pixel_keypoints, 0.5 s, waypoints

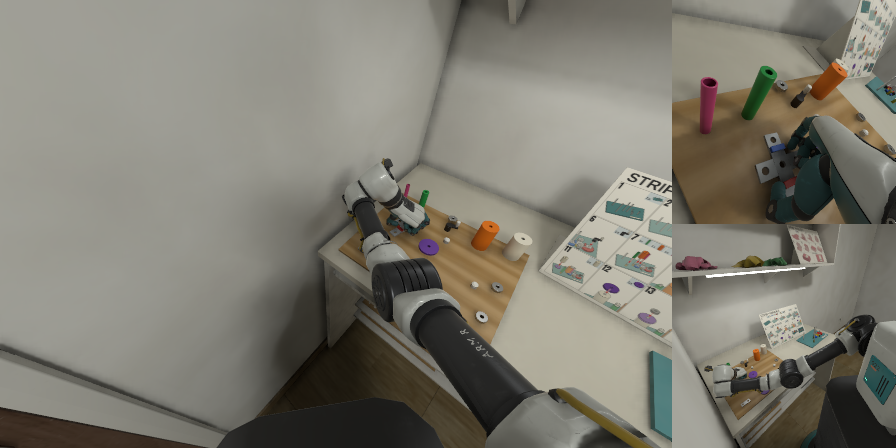R 214 11 805, 2 60 80, 98 15 -13, 29, tips 16 16 107, 16 77 108, 6 43 74, -10 40 66, -21 39 59. Base. Head -8 43. Camera 598, 1 -69 -72

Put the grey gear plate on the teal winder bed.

R576467504561504503574507504t501505500i501495500m500500500r500501500l501500499 B500500500
